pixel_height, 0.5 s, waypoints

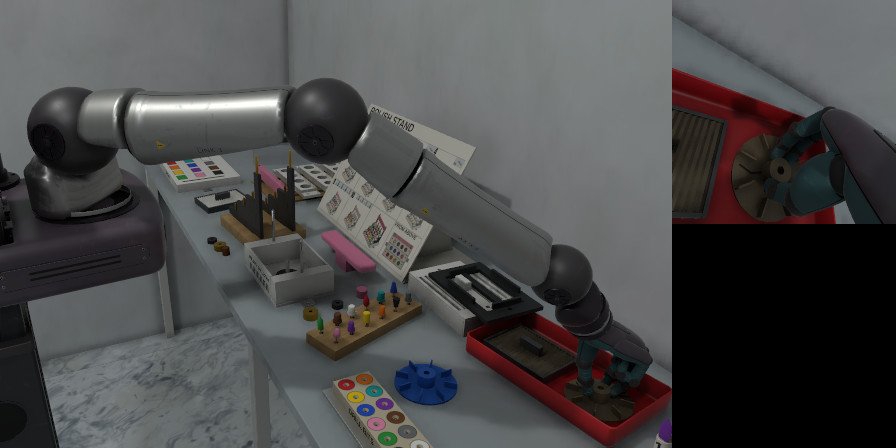R 391 570 717, 0 100 0, 97 0 24, 19, tips 17 29 125, 24 63 125, 6 63 125, -11 43 56, -22 42 51. Base. Camera 599, 0 40 92, 100 -1 0

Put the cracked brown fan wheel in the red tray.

R600385028500500500516t499492500i500509500m500509500r500499503l500498502 B500500500
